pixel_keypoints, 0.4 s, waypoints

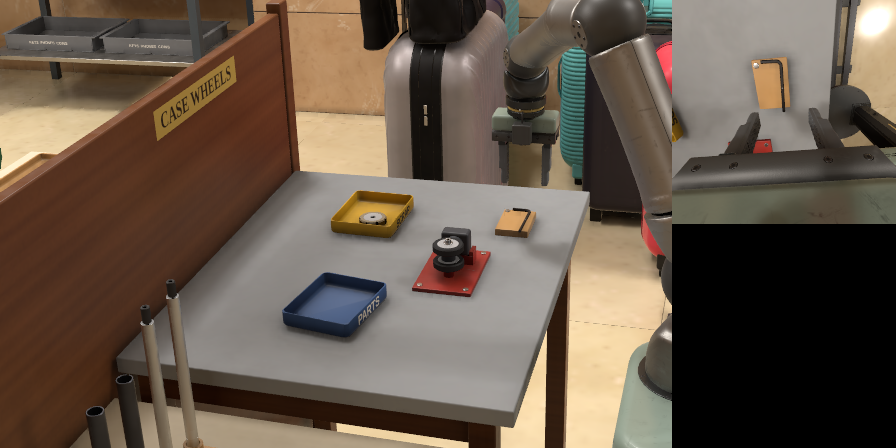R 337 -85 1999, 6 90 42, 94 9 -32, 60. Base. Camera 885, -6 -91 -42

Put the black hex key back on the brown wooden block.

R687311494664406494709409494 B500500500
